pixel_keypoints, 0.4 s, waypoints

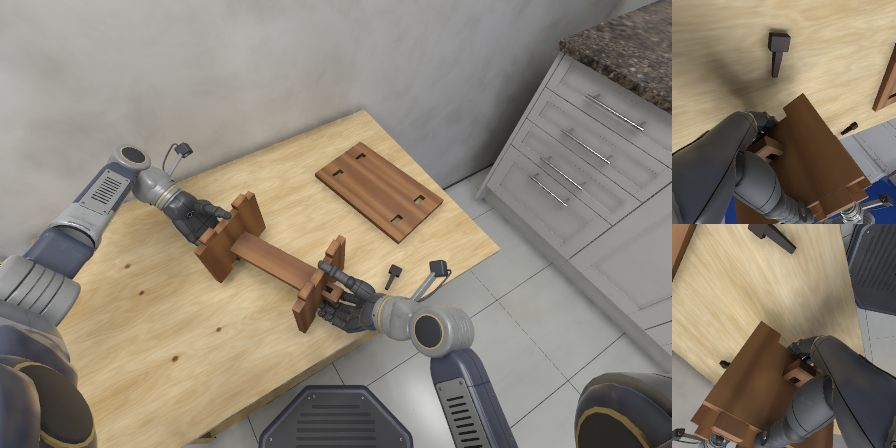R -20 105 610, -84 -44 30, 2 54 84, 96, tips 16 -11 123, 21 113 121, 4 111 123, -13 111 120, -28 103 103. L -207 16 666, 88 35 -31, -7 -56 -83, 96, tips 16 10 123, 21 -113 120, 4 -112 122, -12 -112 119, -28 -104 102. Base. Head 0 57. Camera 689, 0 -54 -84

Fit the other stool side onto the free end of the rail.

R544630501486562505489597497t499538502i499475507m501487502r501491502 L356480499390487503407530496t498468502i500521506m500511502r500509503l500499500
